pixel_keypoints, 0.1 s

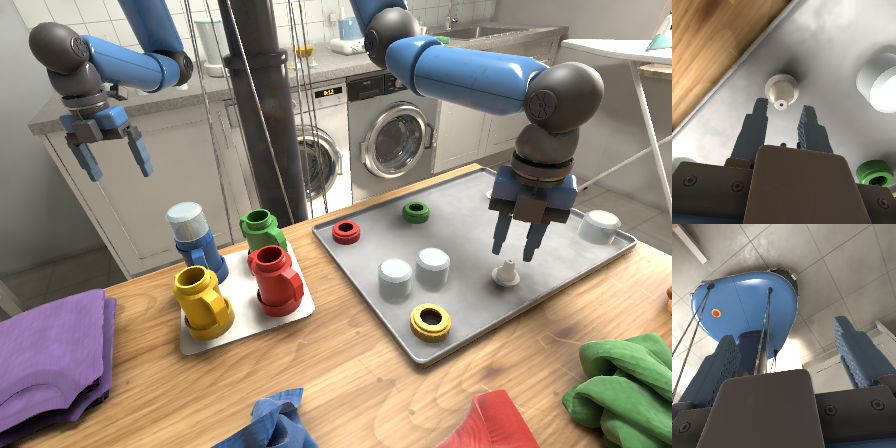R -437 -108 675, 7 81 58, -100 10 -1, 94. L 273 36 512, 7 80 59, -89 -22 40, 32. Base. Camera 423, -7 -81 -58

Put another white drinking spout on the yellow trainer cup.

R256332500 L699430500659528499696539499 B500500500
